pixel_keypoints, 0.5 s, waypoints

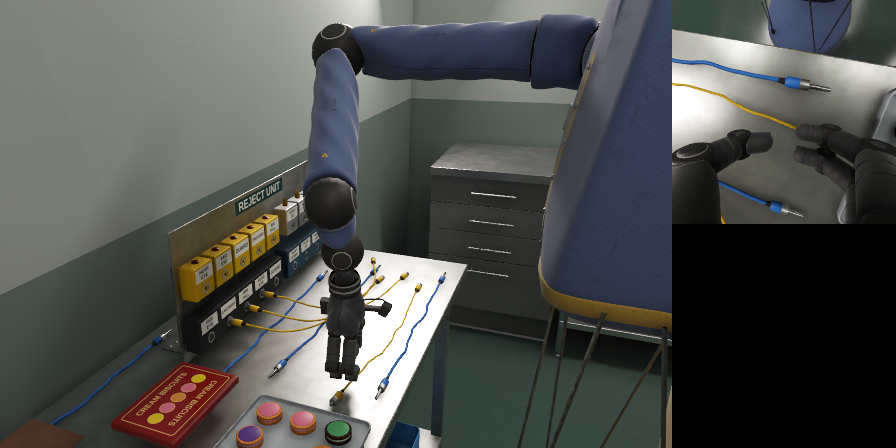R 29 279 1122, 7 88 47, -26 47 -84, 25, tips 0 -25 159, 15 23 160, -15 22 160. Base. Camera 689, -2 -94 -35

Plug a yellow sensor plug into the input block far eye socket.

R511626494506694488515716481t500500500i500500501m500500500 B500500500
